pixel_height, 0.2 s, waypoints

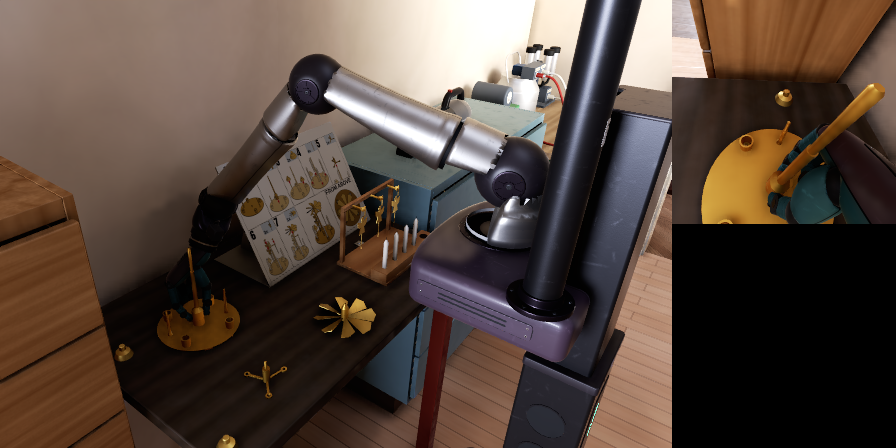R -280 709 886, 26 93 -24, -92 17 -35, 9, tips 14 28 124, 16 62 124, 7 44 64, -10 41 57, -22 41 52. Base. Camera 740, 1 49 87, 100 -2 0

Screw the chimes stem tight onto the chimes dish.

R196311031500560500491t503519494i503484494m500500499r500500500l500500499 B500500500
